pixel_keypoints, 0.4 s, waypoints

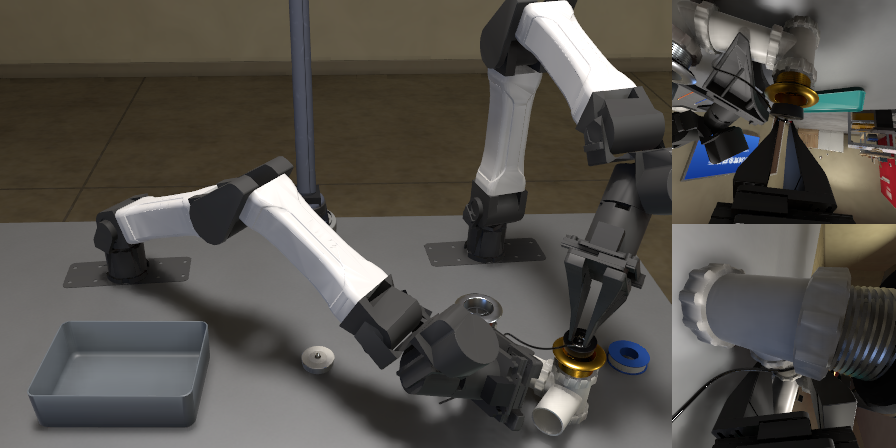R 242 185 917, 89 17 43, 27 -95 -18, 39. L 288 130 822, -41 90 -12, 82 31 -48, 14. Camera 677, 0 -85 -53

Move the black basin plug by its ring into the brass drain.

R607697499676734499688683501 L779530506752673508732661503
